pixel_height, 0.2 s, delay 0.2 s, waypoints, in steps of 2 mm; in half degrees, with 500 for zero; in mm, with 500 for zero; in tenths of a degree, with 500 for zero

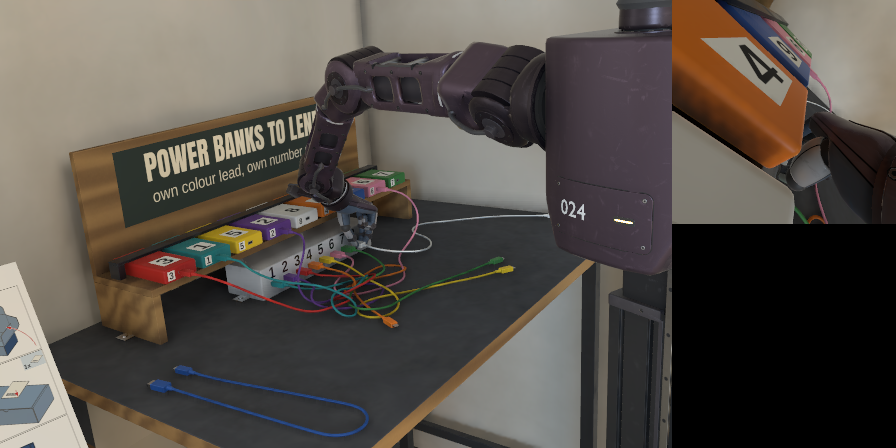R 5 450 1376, 6 100 6, 67 -9 74, 10, tips 10 29 103, 16 51 105, 5 51 105, -9 36 47, -18 35 42. Base. Camera 1322, -2 29 96, 100 9 0

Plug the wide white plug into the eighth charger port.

R354240436500500501490t508532483i500481492m499482489r500499500l501499501 B500500500
